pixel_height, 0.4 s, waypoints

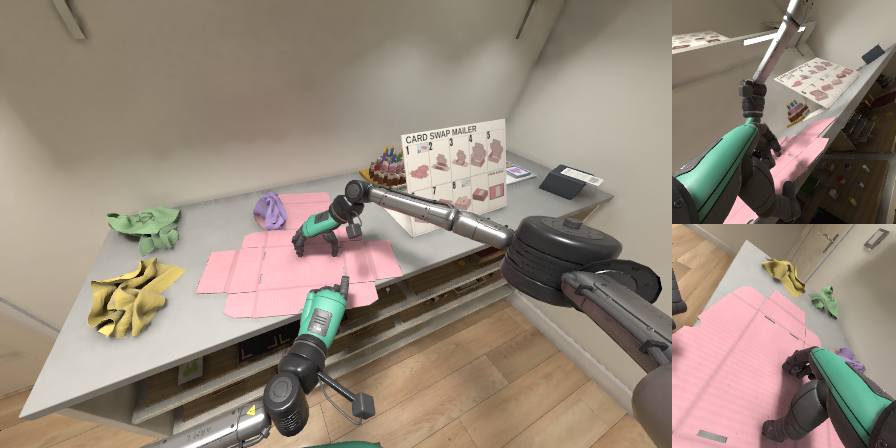R -45 471 418, -1 100 2, -100 -1 2, 78, tips 15 0 124, 21 93 125, 4 93 125, -12 94 122, -27 95 107. L 18 464 263, 20 74 64, -24 67 -70, 29, tips 16 -16 107, 16 -78 107, 6 -44 74, -10 -40 66, -21 -39 60. Base. Head -6 33. Camera 488, 1 66 75, 100 -1 0

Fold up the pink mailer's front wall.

R316252013499501500501t500500501i500501499m500501500r500500500l500500500 L340301000500500500501t500500500i500500500m500500500l500500500 B500500500 E501500
